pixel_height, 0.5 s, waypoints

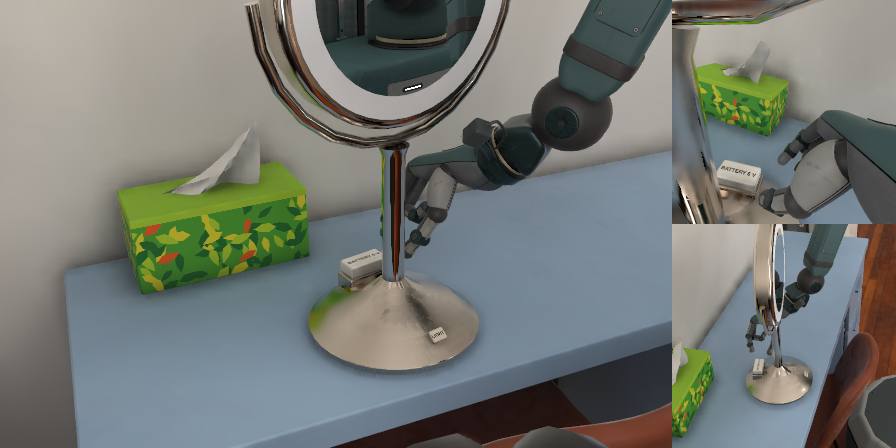R 61 374 728, -52 83 -20, -41 -3 91, 21, tips 15 22 125, 15 72 126, 6 43 74. Camera 446, -1 44 90, 100 3 0

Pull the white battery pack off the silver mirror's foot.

R375251061501494500501t500500500i500500500m500500500
